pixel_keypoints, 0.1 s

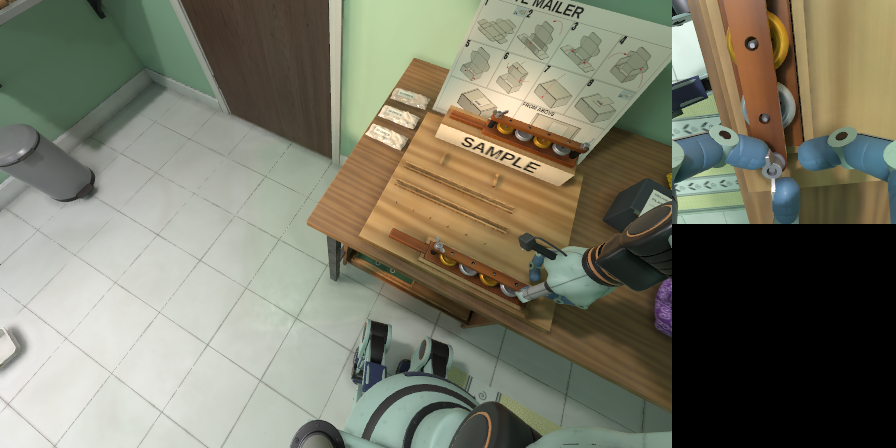R 387 124 535, 0 41 91, 91 -37 17, 22, tips 0 -19 133, 16 9 133, -15 10 132. Base. Camera 615, 0 -41 -91

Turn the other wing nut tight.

R748571499688597503705592496t500503499i500500500m496496501 B500500500
